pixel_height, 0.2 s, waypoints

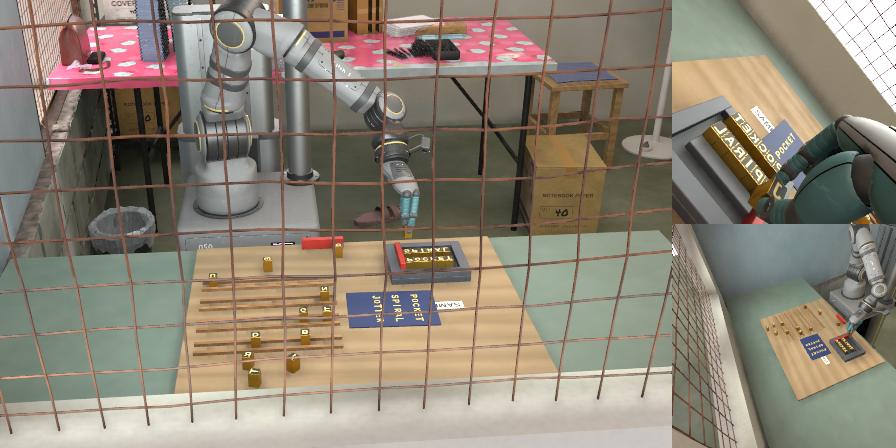R 123 661 1298, 1 99 -16, 20 -16 -97, 3, tips 13 29 104, 13 52 105, 6 38 53. Base. Camera 743, 0 45 89, 100 1 0

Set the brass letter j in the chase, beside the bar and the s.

R406227077498514497497t501512496i502488496m500500500 B500500500
